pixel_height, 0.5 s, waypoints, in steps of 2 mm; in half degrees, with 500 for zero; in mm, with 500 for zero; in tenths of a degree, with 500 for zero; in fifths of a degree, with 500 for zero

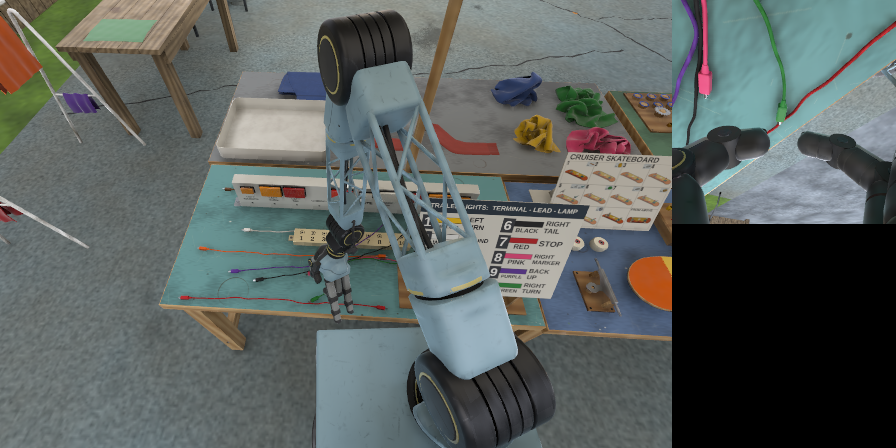R -47 985 404, -26 94 -23, 57 -4 -82, 23, tips 0 -25 158, 30 116 164, 0 22 160, -30 125 157. Base. Head -2 57. Camera 1909, 0 83 55, 100 0 0

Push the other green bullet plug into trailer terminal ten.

R319296428499500500500t500500500i500508493m500500500r500500500 E500500
